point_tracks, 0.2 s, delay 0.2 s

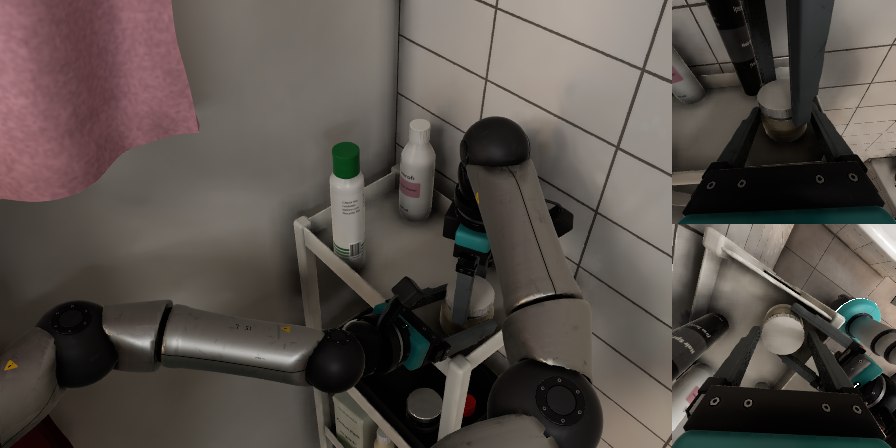R 173 88 811, 4 72 69, -45 63 -64, 69. L 170 113 833, 76 -16 63, 61 53 -59, 67. Camera 697, -4 -72 -69
0: (480.6, 224.4, 0.729)
1: (479.6, 268.3, 0.840)
2: (458.0, 316.9, 0.783)
10: (400.9, 332.9, 0.757)
11: (488.6, 329.2, 0.807)
12: (440.6, 288.8, 0.858)

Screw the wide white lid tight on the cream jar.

0: (480.7, 224.4, 0.729)
1: (475.1, 278.5, 0.827)
2: (463.2, 305.4, 0.796)
10: (400.8, 333.0, 0.757)
11: (485.7, 326.7, 0.810)
12: (443.1, 290.9, 0.855)
